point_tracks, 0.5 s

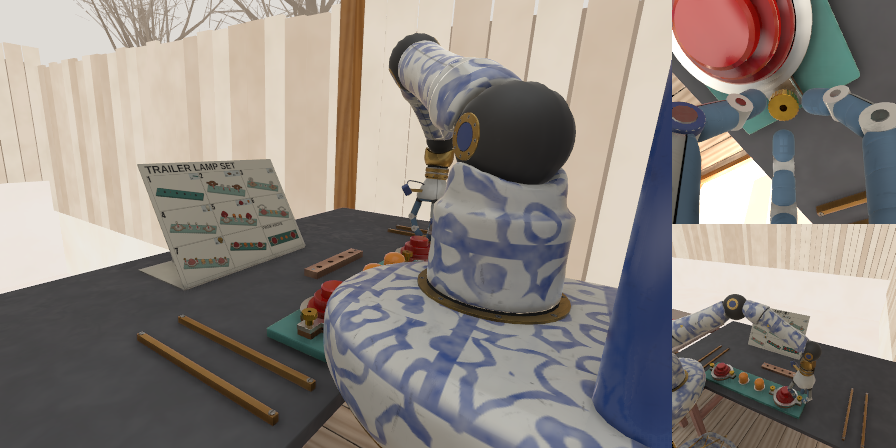R 251 27 971, -9 98 15, 11 -14 98, 31, tips 0 -23 147, 21 12 147, -21 11 147. Base. Camera 319, 3 -97 -23
0: (433.5, 188.8, 0.953)
1: (428.8, 234.7, 0.946)
2: (426.0, 231.5, 0.996)
3: (0.000, -0.023, 0.147)
4: (0.021, 0.012, 0.147)
5: (-0.021, 0.011, 0.147)
base: (0.000, 0.000, 0.000)

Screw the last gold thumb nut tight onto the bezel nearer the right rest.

0: (433.4, 188.8, 0.953)
1: (437.0, 234.5, 0.960)
2: (418.2, 231.4, 0.982)
4: (0.020, 0.012, 0.147)
5: (-0.020, 0.012, 0.147)
